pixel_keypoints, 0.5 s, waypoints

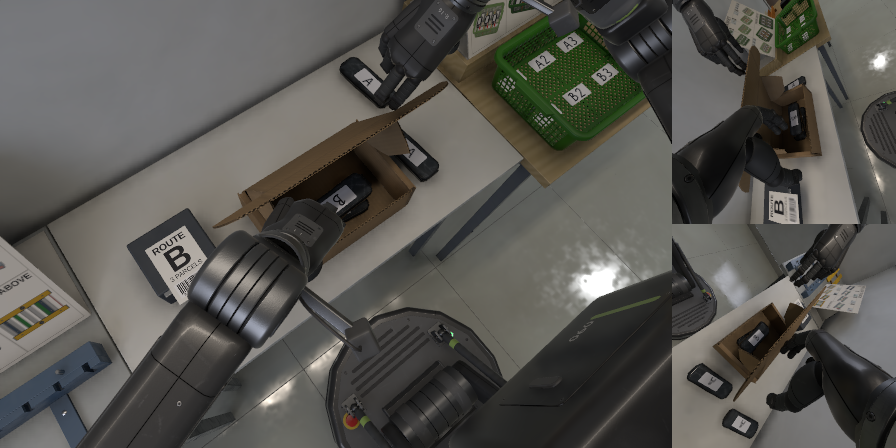R 104 -204 625, -8 5 100, -69 72 -9, 68, tips 15 6 124, 24 88 125, 6 88 125, -10 40 66, -21 39 60. L -36 44 568, -17 35 92, -50 78 -38, 68, tips 15 -5 124, 24 -88 125, 6 -89 125, -10 -40 66, -21 -39 60. Base. Camera 812, 5 -34 -94

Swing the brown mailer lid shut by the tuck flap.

R599223500593250500553312501t500500500i500500500m500500500r500500500l500500500 L449390362397481388458427392t500500500i500499500m500500500r500500500l500500500 B500500500
